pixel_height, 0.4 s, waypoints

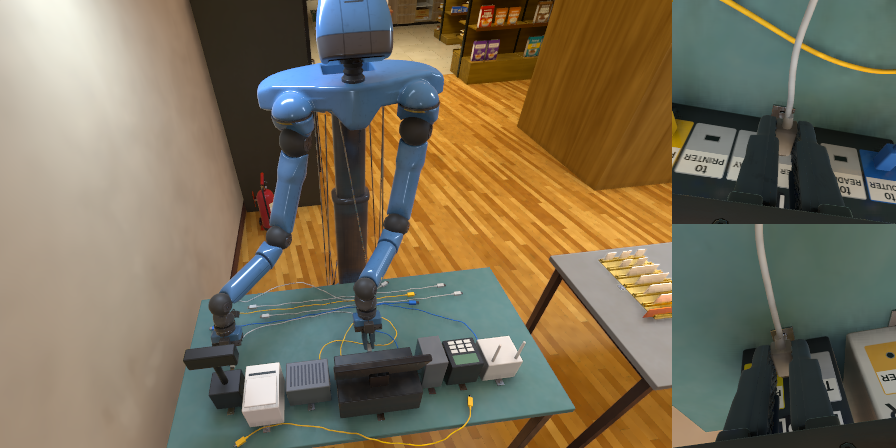R -416 1122 615, 4 93 -38, 99 0 11, 14. L 63 1125 665, 4 93 -37, 99 0 11, 14. Base. Camera 1195, -3 64 77, 100 5 0

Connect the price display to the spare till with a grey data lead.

R238367052500500500486 L363352050500500500486 B500500500
